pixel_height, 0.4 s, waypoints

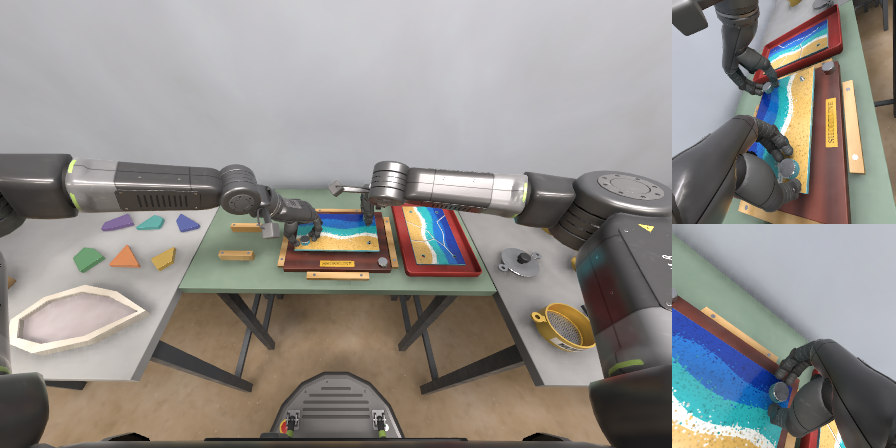R 89 461 440, 1 100 0, 2 0 100, 32, tips 15 24 124, 24 70 125, 6 71 125, -10 41 63, -22 39 57. L -81 461 359, -1 100 -1, -86 -1 -51, 30, tips 16 -24 124, 24 -69 125, 6 -69 125, -10 -41 59, -22 -41 54. Base. Head 0 46. Camera 526, 0 75 66, 100 0 0

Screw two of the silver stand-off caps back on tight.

R366215065500437500501t500501500i500500500m500500500r500500502l500500502 L304237066500436500501t500500500i500500500m500499500r500501506l500501505 B500500500
